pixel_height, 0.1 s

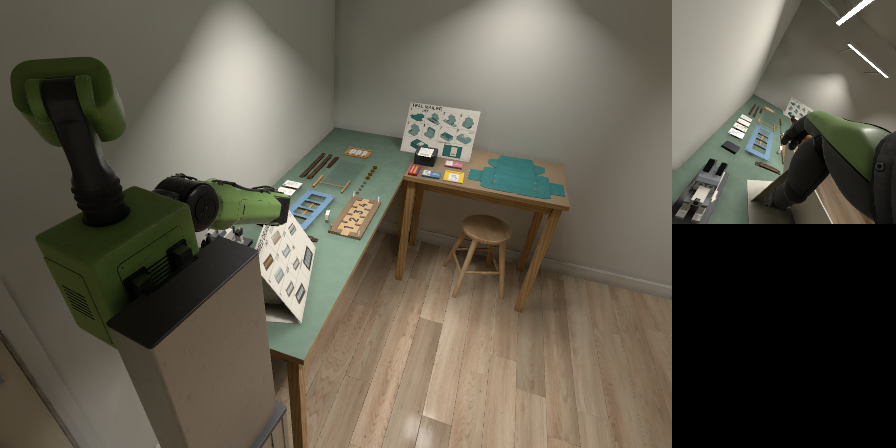R -383 731 1177, 13 92 36, 48 -38 79, 72, tips 15 4 124, 24 91 125, 6 90 125, -10 41 66. Base. Camera 1072, 1 57 82, 100 -2 0

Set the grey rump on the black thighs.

R218201342500500500499t500500500i500500500m500500500r500500500 B455498560
